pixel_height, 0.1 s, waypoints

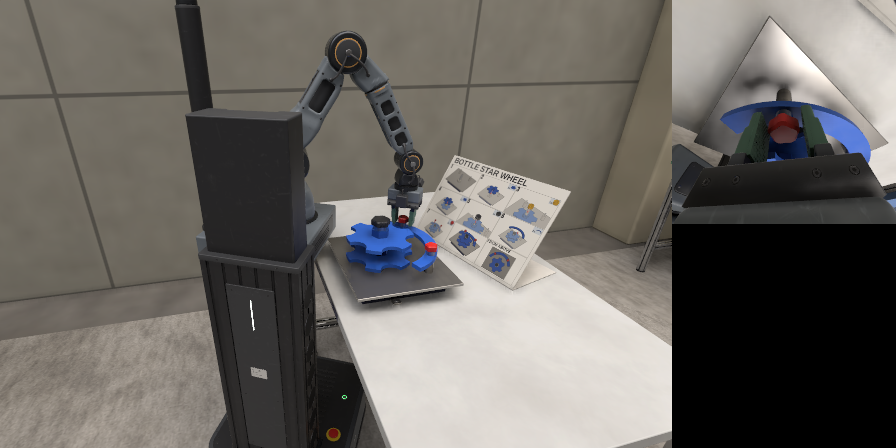R 209 482 1060, 0 100 0, 91 0 -41, 41. Base. Camera 607, 0 42 91, 100 0 0

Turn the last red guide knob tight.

R403207161500499500538 B501500501
